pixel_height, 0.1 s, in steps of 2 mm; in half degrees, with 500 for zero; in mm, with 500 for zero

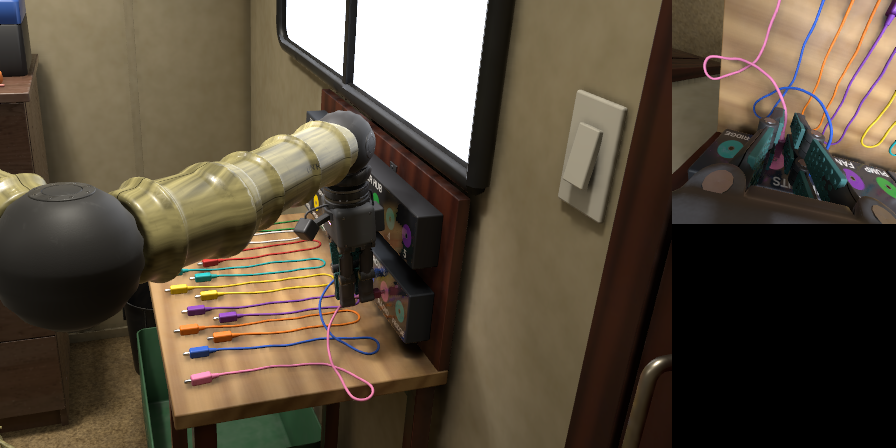R 50 523 942, 12 99 4, -31 0 95, 12. Camera 1366, 2 41 91, 100 -4 0

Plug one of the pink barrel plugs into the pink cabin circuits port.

R357288421500500500488
